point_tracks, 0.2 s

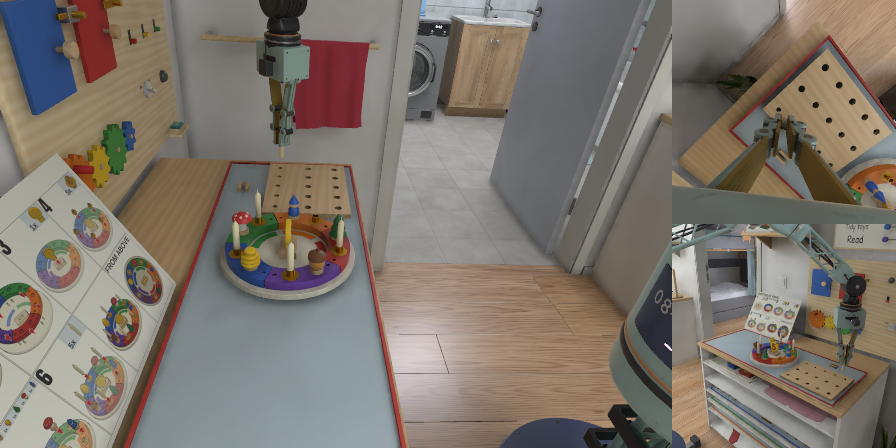R -148 -238 1198, -7 84 53, 67 44 -60, 10. Base. Camera 557, 6 -85 -52
0: (281.2, 91.4, 1.134)
1: (277.5, 133.8, 1.207)
2: (284.2, 137.3, 1.189)
base: (0.000, 0.000, 0.000)

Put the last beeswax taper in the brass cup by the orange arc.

0: (284.8, 89.2, 1.088)
1: (281.7, 133.8, 1.159)
2: (287.7, 136.9, 1.143)
